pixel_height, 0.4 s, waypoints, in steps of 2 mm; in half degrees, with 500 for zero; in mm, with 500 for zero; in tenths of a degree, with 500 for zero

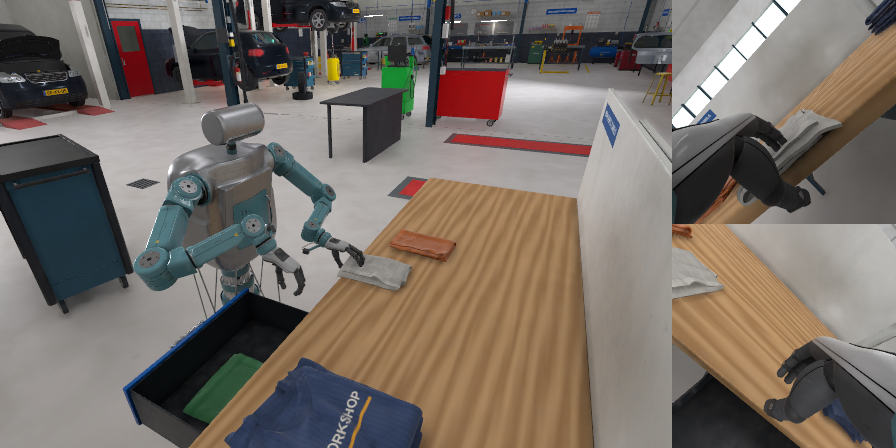R -157 689 937, 0 100 0, 88 0 -48, 36, tips 15 21 125, 21 72 125, 4 73 125. L 42 822 1250, 49 84 -25, -75 54 39, 70, tips 15 -5 124, 21 -90 125, 4 -89 125. Base. Camera 1623, -1 45 89, 100 3 0

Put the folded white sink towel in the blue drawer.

R290287467t500499500 L346267393480500461497t500500500i500503500m499504500 B500500500
